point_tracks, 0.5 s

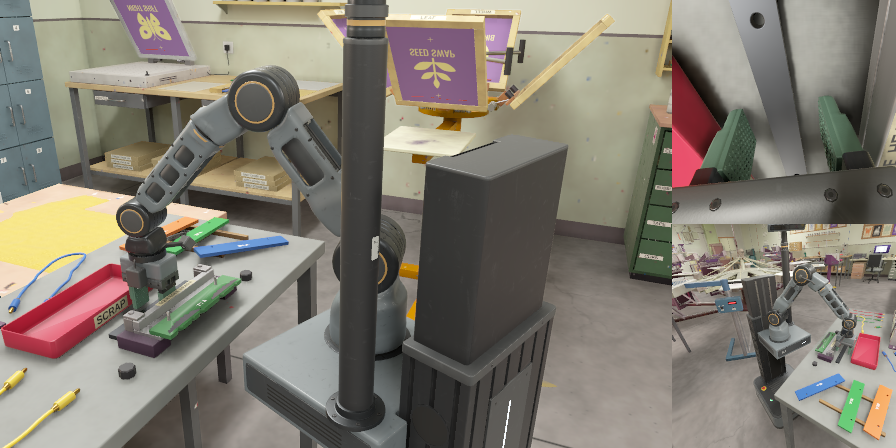R -362 157 1130, 0 93 38, 93 14 -35, 55. Base. Camera 586, 1 -93 -37
0: (145.7, 246.7, 1.085)
1: (138.0, 298.0, 1.143)
2: (168.8, 305.2, 1.117)
base: (0.000, 0.000, 0.000)

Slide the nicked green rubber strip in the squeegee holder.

0: (145.0, 219.1, 1.055)
1: (137.0, 273.1, 1.114)
2: (168.7, 279.9, 1.087)
